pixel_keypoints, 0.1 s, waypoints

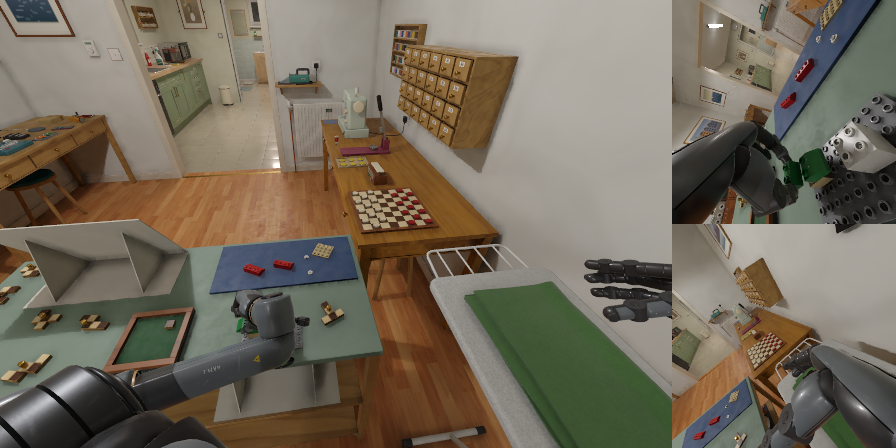R 366 89 355, -78 13 62, 57 -27 78, 96, tips 17 -13 122, 29 106 123, 6 107 125, -18 107 121. L -240 255 687, -49 74 45, 35 65 -68, 13, tips 16 -25 123, 25 -66 125, 6 -45 63, -13 -42 57. Camera 682, 0 -80 -60

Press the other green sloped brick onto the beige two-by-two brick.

R892601500780632499759570499 L428605514412651522410641508t506471490i498529488m500500500r500501500
